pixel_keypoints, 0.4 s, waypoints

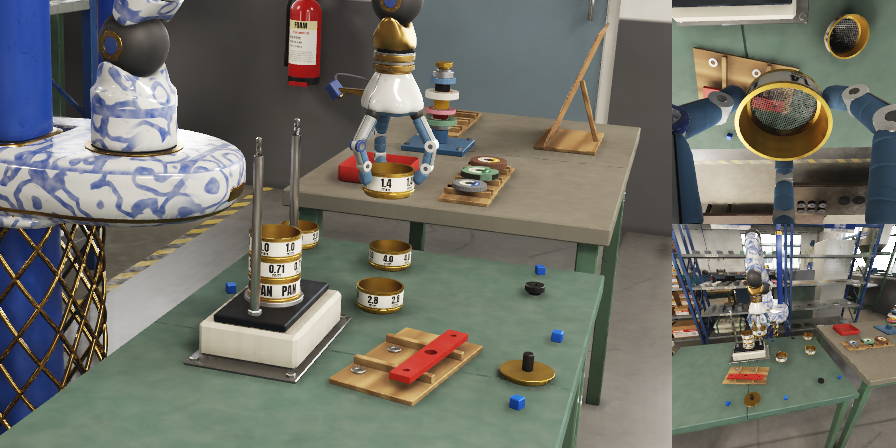R 78 -78 1660, -4 96 27, 75 -15 64, 72, tips 0 -44 146, 38 22 147, -39 22 146. Base. Camera 1384, 4 -96 -28

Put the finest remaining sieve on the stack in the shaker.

R501239469477367472518360467t500514497i483490496m518489496 B500500500
